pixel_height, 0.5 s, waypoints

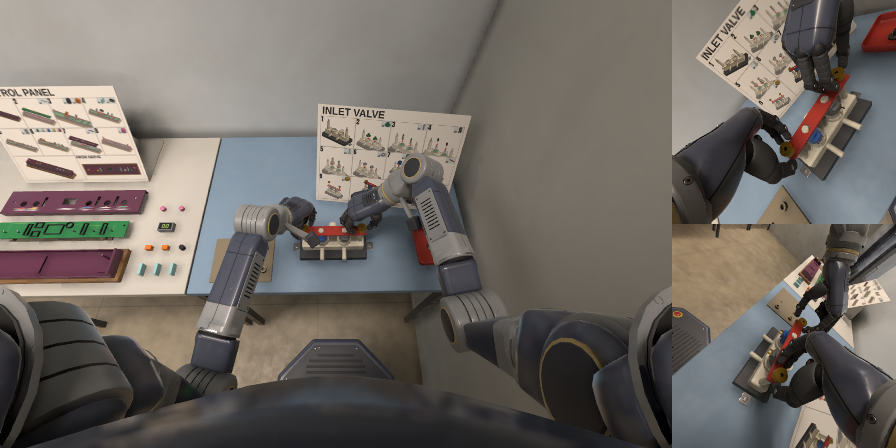R 67 688 356, 0 100 0, -100 0 -9, 31, tips 15 24 124, 24 69 125, 6 70 125, -10 41 66, -22 39 59. L -87 689 353, 0 100 -1, -43 -1 -90, 31, tips 15 -23 124, 24 -70 126, 6 -70 125, -10 -40 66, -21 -39 60. Base. Head 0 62. Camera 817, 0 88 47, 100 0 0

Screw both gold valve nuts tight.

R360226129500401499501t500499500i500500500m500500500r500500499l500500499 L303227129501400500499t500500500i500500500m500500500r500500500l501500500 B500500500 E499500
